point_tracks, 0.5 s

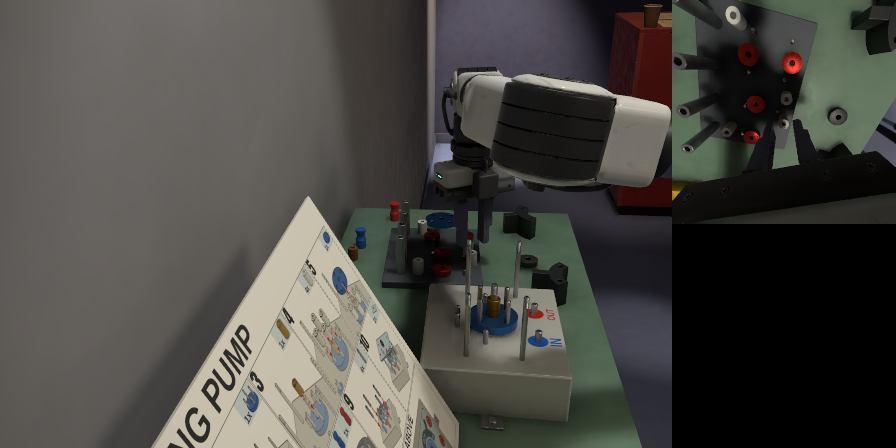R 210 18 1024, 6 92 40, 95 -17 25, 26. Base. Camera 1348, -5 -91 -40
0: (473.5, 160.5, 0.977)
1: (458.0, 237.5, 1.019)
2: (484.9, 232.4, 1.030)
base: (0.000, 0.000, 0.000)

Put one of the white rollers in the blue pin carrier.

0: (473.1, 177.3, 0.987)
1: (457.6, 252.9, 1.029)
2: (484.2, 247.7, 1.040)
